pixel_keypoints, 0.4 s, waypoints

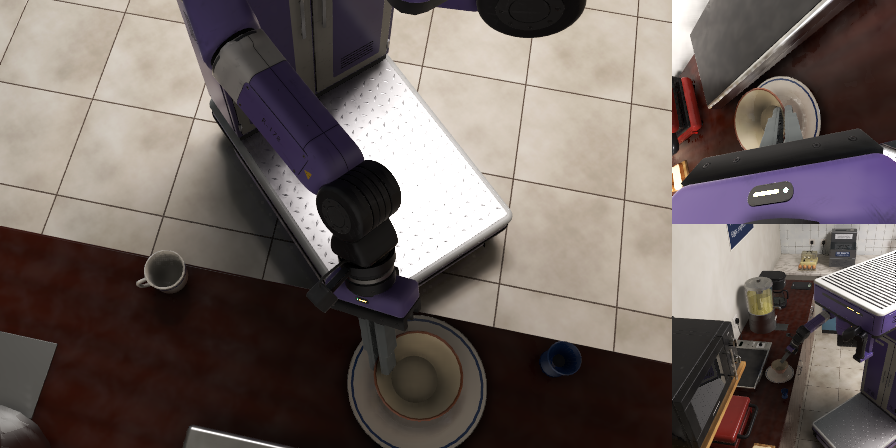R 63 186 916, 14 81 56, -84 -20 51, 6. Camera 1005, 0 -34 -94

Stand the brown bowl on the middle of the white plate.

R539608503556711504542704501
